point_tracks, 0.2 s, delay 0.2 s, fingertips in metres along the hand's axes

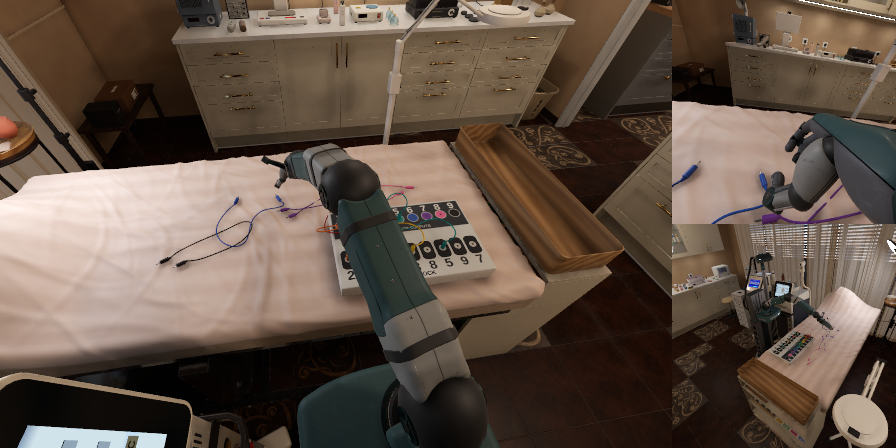R -193 -155 1024, -51 48 71, 21 -73 65, 22, tips 17 21 106, 17 72 108, 6 44 75. Base. Head -12 49. Camera 798, 0 -66 -75
0: (293.6, 156.2, 0.938)
1: (277.3, 182.3, 1.010)
2: (281.4, 174.6, 1.037)
3 thumb: (0.017, 0.021, 0.106)
4 index: (0.017, 0.072, 0.108)
5 middle: (0.006, 0.044, 0.075)
base: (0.000, 0.000, 0.000)
head: (-0.214, 0.854)

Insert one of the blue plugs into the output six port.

0: (288.9, 173.9, 1.008)
1: (272.7, 196.1, 1.079)
2: (276.7, 188.5, 1.106)
3 thumb: (0.017, 0.021, 0.105)
